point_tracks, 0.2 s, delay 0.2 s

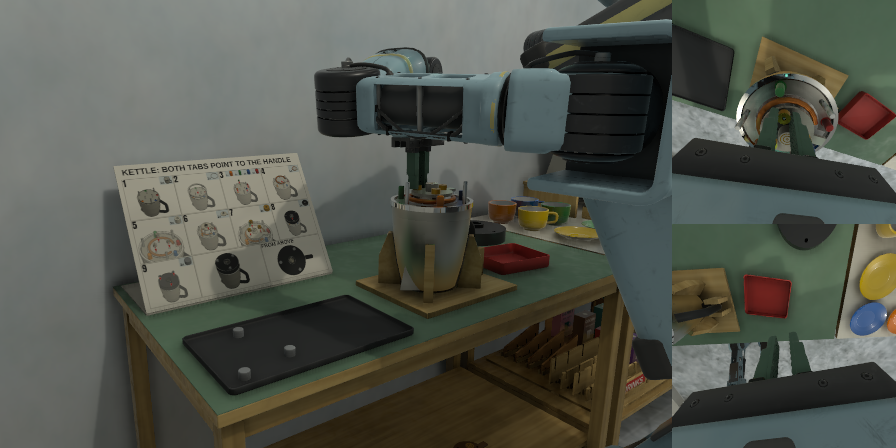R 468 -196 1226, 1 97 22, 71 -17 69, 16. L 165 -84 1071, 1 98 22, 73 -16 66, 17. Base. Camera 395, 0 -97 -23
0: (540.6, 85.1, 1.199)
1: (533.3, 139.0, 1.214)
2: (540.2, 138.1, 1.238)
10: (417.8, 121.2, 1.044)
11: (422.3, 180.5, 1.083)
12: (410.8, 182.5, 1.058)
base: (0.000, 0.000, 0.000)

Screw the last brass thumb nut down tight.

0: (540.7, 85.5, 1.199)
1: (533.4, 139.3, 1.214)
2: (540.3, 138.4, 1.239)
10: (417.9, 121.2, 1.044)
11: (424.3, 180.0, 1.088)
12: (408.8, 182.9, 1.053)
